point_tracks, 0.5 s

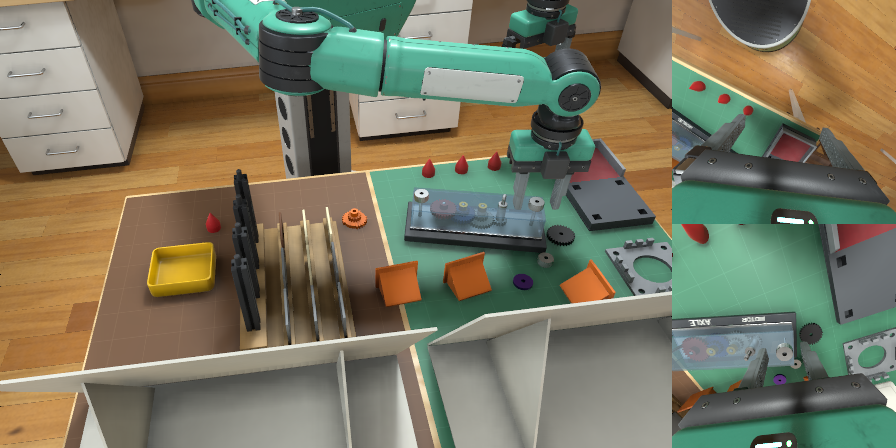R 322 -38 893, 5 73 68, 100 0 -7, 48. L 363 -277 1034, 4 73 68, 90 -32 29, 110. Camera 673, -5 -73 -68
0: (552.0, 136.4, 0.812)
1: (514.3, 199.3, 0.896)
2: (557.4, 199.2, 0.891)
10: (544.1, 9.9, 0.952)
11: (557.9, 65.4, 1.053)
12: (501.8, 82.7, 1.015)

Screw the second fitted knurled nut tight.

0: (552.5, 136.6, 0.812)
1: (529.6, 199.5, 0.894)
2: (542.2, 199.1, 0.893)
10: (544.0, 9.9, 0.952)
11: (557.9, 65.4, 1.053)
12: (501.8, 82.8, 1.015)
